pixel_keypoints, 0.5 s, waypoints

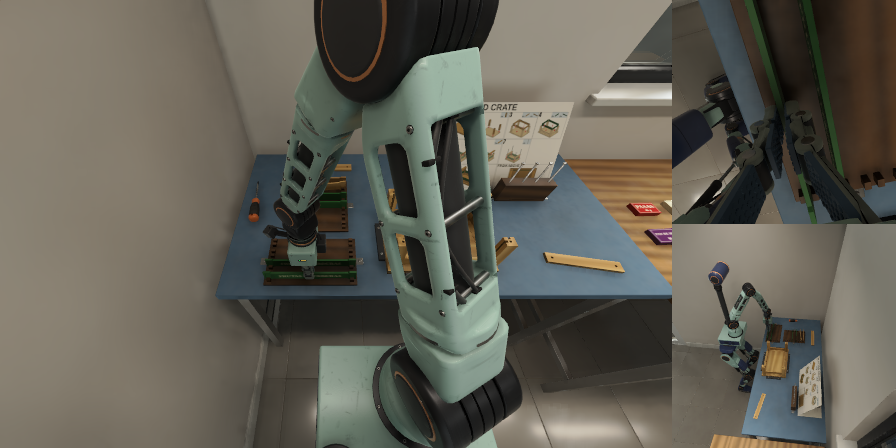R -74 133 711, 0 60 80, 0 -80 60, 5. Base. Head 0 53. Camera 689, 0 -61 -79

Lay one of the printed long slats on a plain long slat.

R474490370477538392478529386 B500500500
